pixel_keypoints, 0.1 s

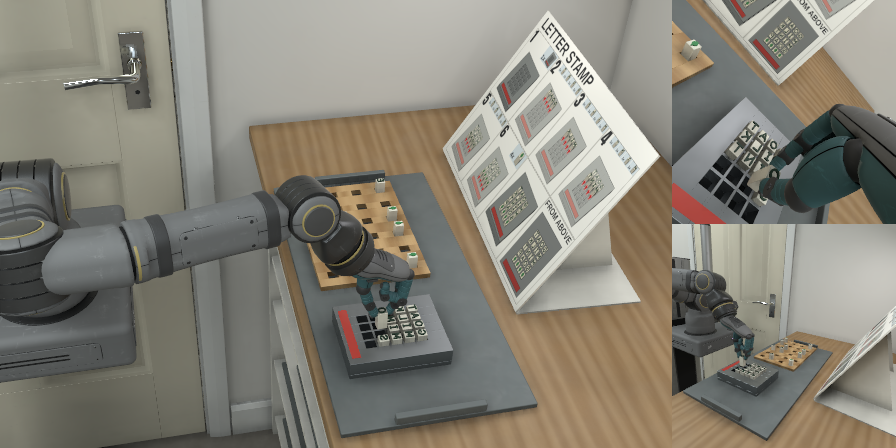R 62 111 1191, -3 78 63, 98 -9 17, 3, tips 13 27 104, 14 48 105, 6 38 53. Base. Camera 913, 3 -78 -63

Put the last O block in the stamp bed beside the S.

R552528504539633503552631503t501511497i502489496m500499501 B500500500
